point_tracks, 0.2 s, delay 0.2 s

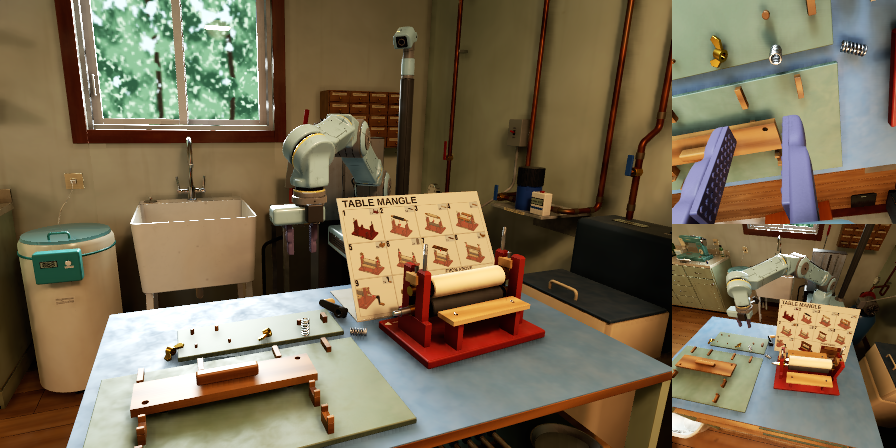R -53 46 879, -1 97 24, 94 -8 33, 35. Base. Camera 454, 1 -97 -23
0: (308.4, 187.2, 0.850)
1: (295.9, 246.5, 0.870)
2: (321.6, 244.0, 0.888)
base: (0.000, 0.000, 0.000)

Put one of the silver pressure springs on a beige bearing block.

0: (308.7, 194.5, 0.853)
1: (296.3, 253.3, 0.873)
2: (321.9, 250.7, 0.891)
